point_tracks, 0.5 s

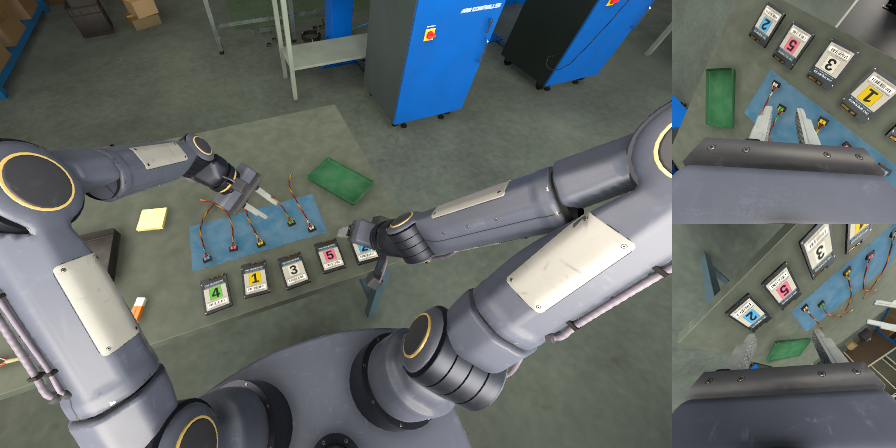R 55 36 683, -33 6 94, -90 -32 -30, 81. L -179 -42 742, 52 42 74, -56 82 -8, 33. Camera 744, 0 -55 -83
0: (382.3, 237.4, 0.570)
1: (376.0, 244.2, 0.698)
2: (339.0, 231.3, 0.668)
10: (229.6, 182.3, 0.652)
11: (260.2, 215.2, 0.740)
12: (272.2, 198.3, 0.744)

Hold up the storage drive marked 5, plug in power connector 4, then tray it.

0: (358.4, 249.4, 0.598)
1: (359.3, 244.2, 0.727)
2: (320.8, 245.3, 0.697)
10: (259.0, 175.1, 0.699)
11: (270.7, 209.2, 0.793)
12: (286.4, 198.1, 0.801)
